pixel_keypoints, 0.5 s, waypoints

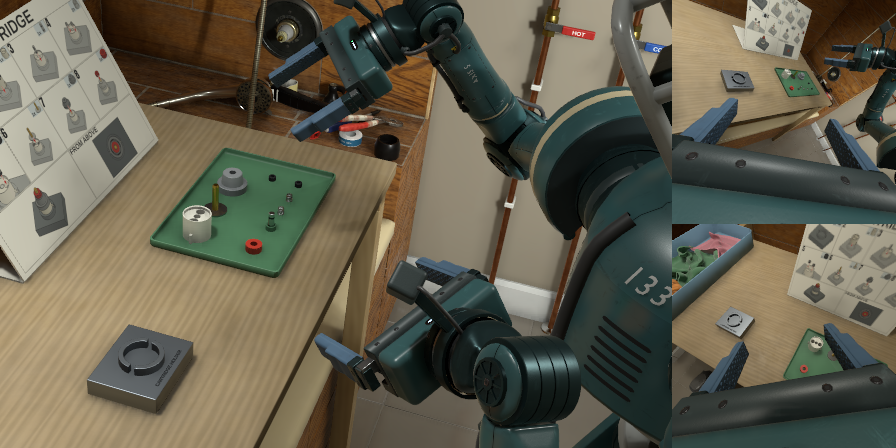R -56 -152 1236, -84 51 19, -30 -72 63, 96. L 40 76 891, -47 -17 86, 77 -55 31, 110. Base. Camera 870, 9 -82 -57

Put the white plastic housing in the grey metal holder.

R433329597382449618386390618 L618679500 B500500500
